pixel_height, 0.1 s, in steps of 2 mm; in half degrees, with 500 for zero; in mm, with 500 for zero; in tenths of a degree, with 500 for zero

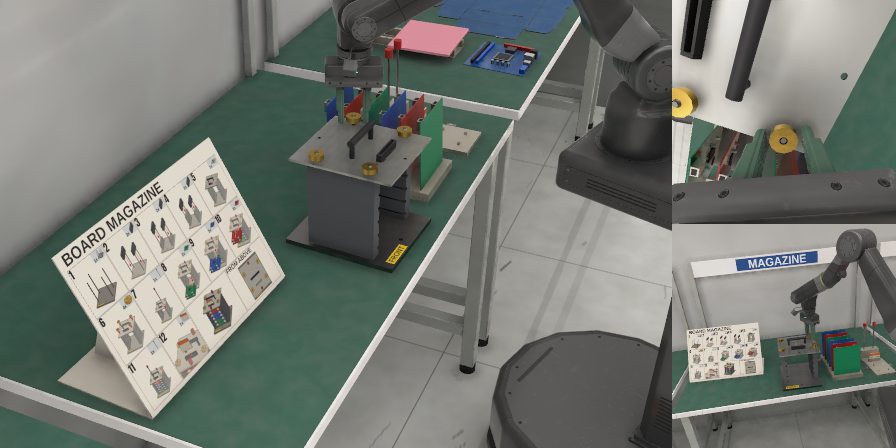R 35 891 1724, 0 100 0, -100 0 1, 37. Base. Camera 1906, 0 55 83, 100 0 0

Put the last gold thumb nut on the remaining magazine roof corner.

R352115507500445500500 B500500500
